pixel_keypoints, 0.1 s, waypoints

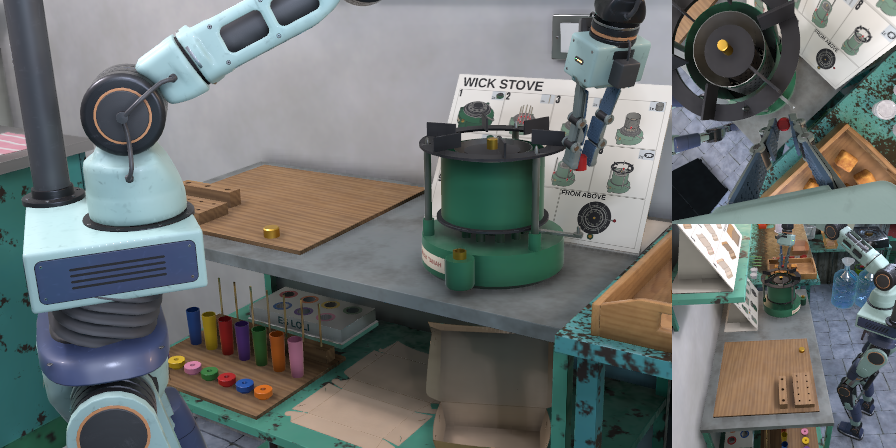R 367 -107 1323, -8 83 56, 92 -16 37, 20. Base. Camera 1408, -5 -95 -31

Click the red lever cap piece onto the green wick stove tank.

R760347540738451541748448536 B500500500
